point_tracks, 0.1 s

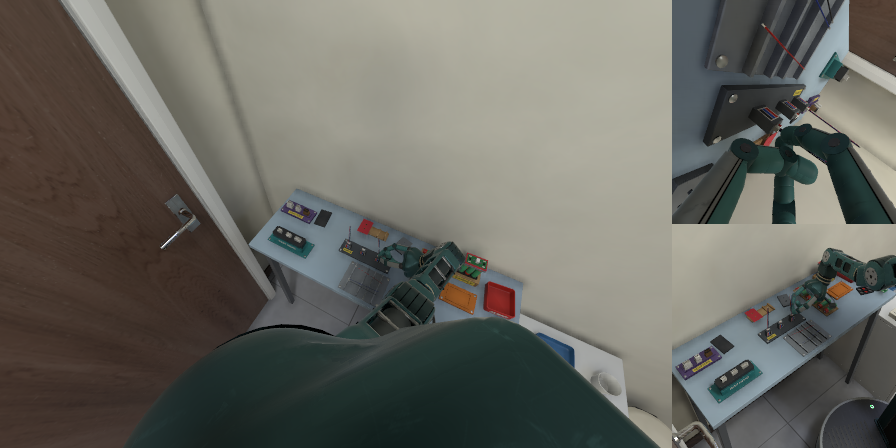R 163 112 861, -75 -11 65, -40 -71 -58, 5, tips 0 22 117, 4 3 150, -5 3 150. Base. Head -35 55. Camera 824, 0 -57 -82
0: (414.2, 262.2, 0.783)
1: (382.3, 257.1, 0.868)
2: (380.3, 252.6, 0.853)
3: (0.000, 0.022, 0.117)
4: (0.004, 0.003, 0.150)
5: (-0.005, 0.003, 0.150)
base: (0.000, 0.000, 0.000)
head: (-0.610, 0.960)

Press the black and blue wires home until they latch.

0: (414.0, 262.2, 0.783)
1: (382.0, 256.6, 0.867)
2: (380.4, 253.0, 0.855)
3: (0.000, 0.022, 0.119)
4: (0.001, 0.001, 0.149)
5: (0.000, 0.000, 0.146)
